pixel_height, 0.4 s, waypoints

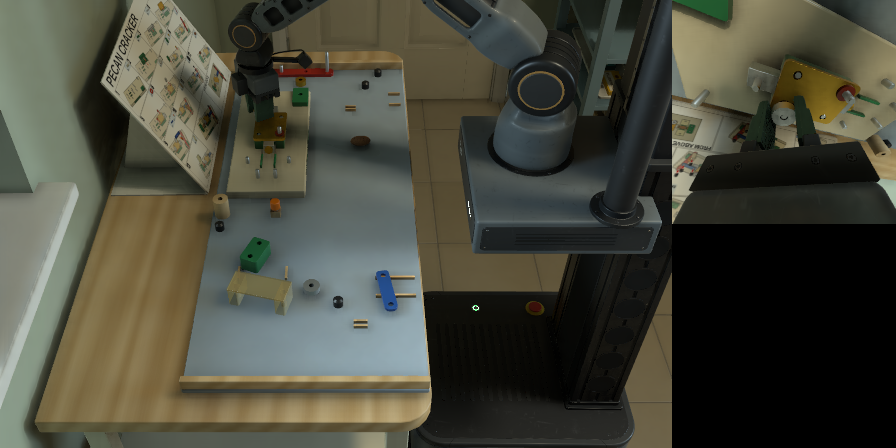R -175 947 1309, 0 100 0, 50 0 -87, 26. Base. Camera 1025, -2 70 72, 100 2 0

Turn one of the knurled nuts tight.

R259107080500515500474 B500500500
